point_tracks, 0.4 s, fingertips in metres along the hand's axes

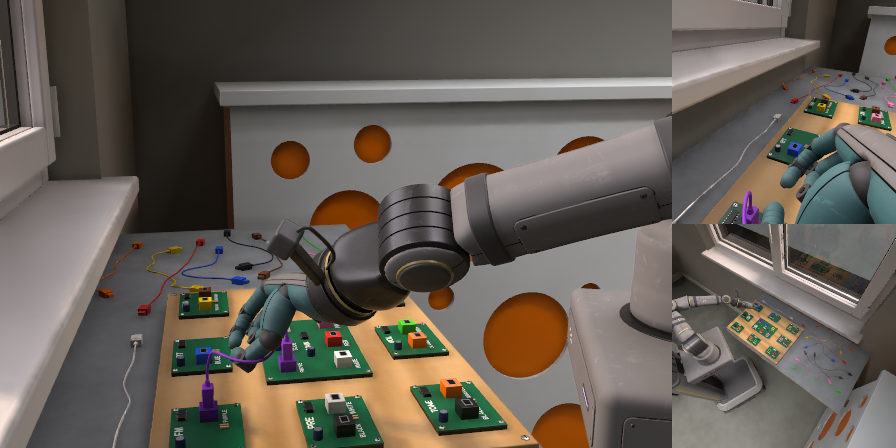R -91 116 652, -65 75 7, -20 -27 94, 7, tips 15 25 90, 15 54 91, 5 36 62. Base. Camera 1133, -1 -98 -22
0: (320.7, 252.6, 0.643)
1: (232.1, 363.3, 0.639)
2: (229.8, 349.6, 0.664)
3 thumb: (0.015, 0.025, 0.090)
4 index: (0.015, 0.054, 0.091)
5 middle: (0.005, 0.036, 0.062)
base: (0.000, 0.000, 0.000)

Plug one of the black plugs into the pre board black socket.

0: (320.3, 216.4, 0.636)
1: (230.9, 329.0, 0.630)
2: (228.3, 314.6, 0.659)
3 thumb: (0.014, 0.022, 0.090)
4 index: (0.014, 0.057, 0.091)
